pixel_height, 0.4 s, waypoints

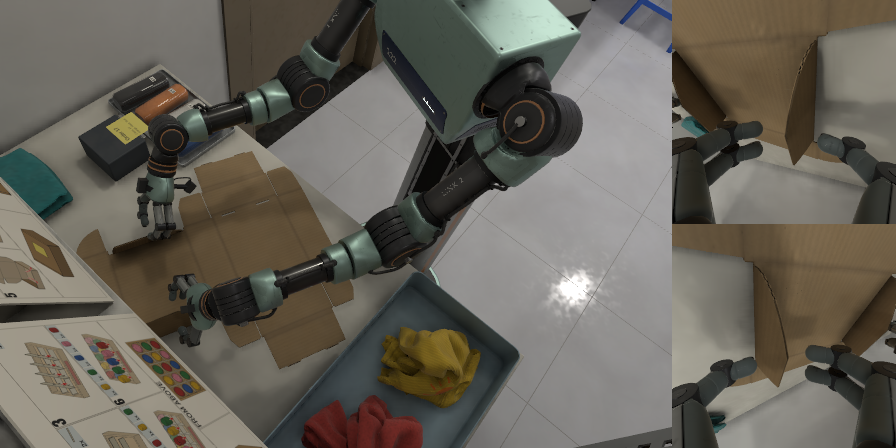R -295 1016 548, -19 79 -58, 59 -38 -72, 47, tips 0 -36 132, 12 29 131, -12 28 131. L -207 1016 366, -58 79 19, 21 37 -90, 53, tips 0 42 131, 12 -28 131, -12 -28 131. Base. Camera 1080, 11 86 51, 99 -12 0

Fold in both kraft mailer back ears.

R160204074525506489499t500504498i500503500m500502500 L204324074494494474493t500491499i500498500m500498500 B500500500
